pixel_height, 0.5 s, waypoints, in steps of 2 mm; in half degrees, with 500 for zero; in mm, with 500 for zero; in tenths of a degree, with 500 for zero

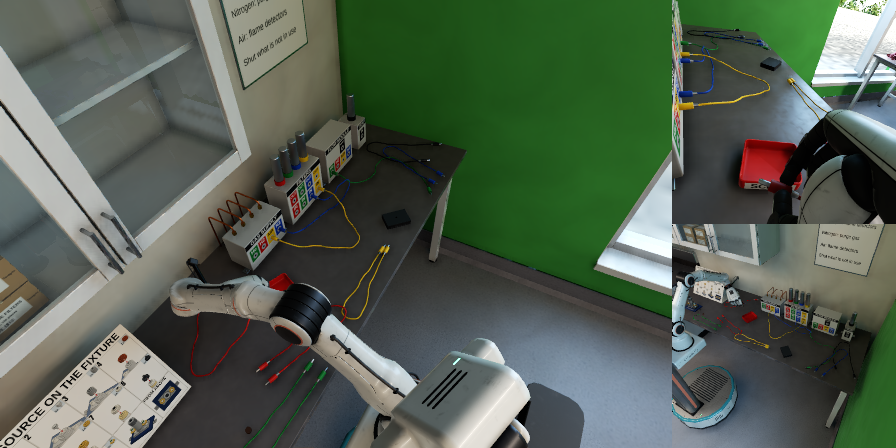R -361 1106 717, -10 93 35, 96 0 29, 0, tips 25 52 154, 26 79 155, 9 64 89, -14 60 80, -31 59 73. Base. Camera 2049, -5 73 68, 100 7 0

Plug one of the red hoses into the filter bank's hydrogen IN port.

R258279488501448501500t505532480i507471480m500500500r500500500l501500500 B500500500
